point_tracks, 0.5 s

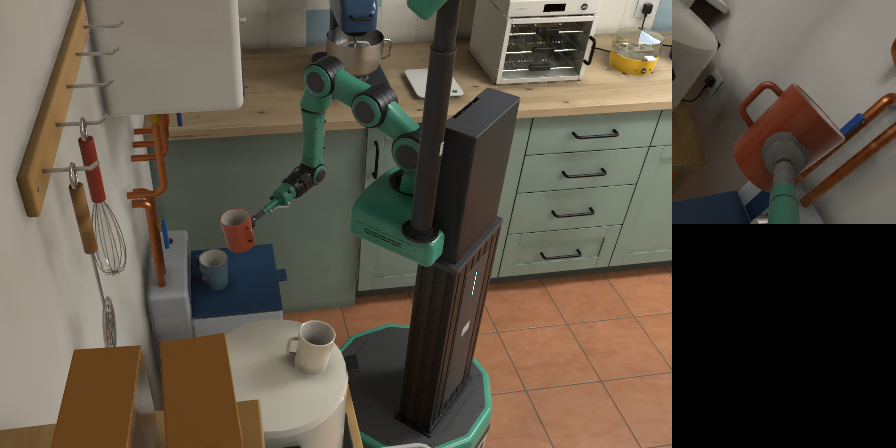R -242 1 1930, -63 57 -53, -58 -80 -16, 0. Camera 1419, 3 -79 -61
0: (276.1, 199.2, 1.993)
1: (248.9, 226.2, 1.931)
2: (244.5, 220.4, 1.928)

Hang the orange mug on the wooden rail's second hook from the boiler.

0: (265.6, 201.4, 1.869)
1: (233.3, 227.8, 1.807)
2: (228.8, 221.4, 1.806)
